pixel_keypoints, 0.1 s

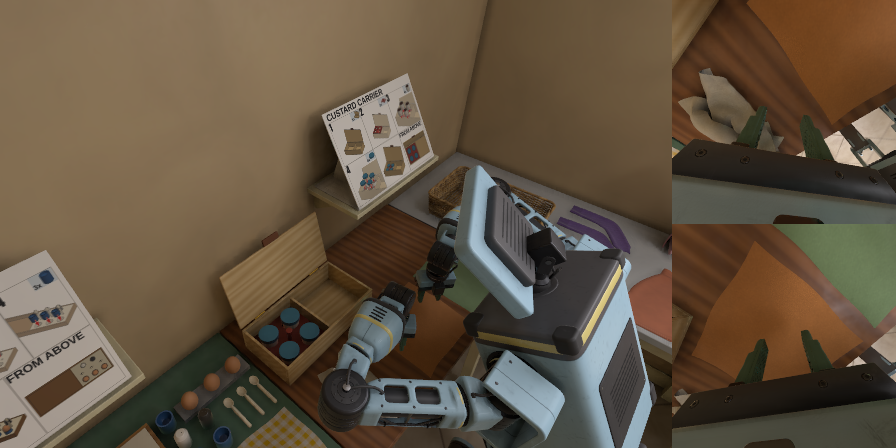R 298 234 1354, -3 69 72, 99 -9 12, 47. L 158 346 1209, 0 76 65, 100 5 -6, 48. Base. Camera 1141, 0 -76 -65

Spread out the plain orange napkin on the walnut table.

R600573506582607507603608502 L560638512568678509544673513 B500500500
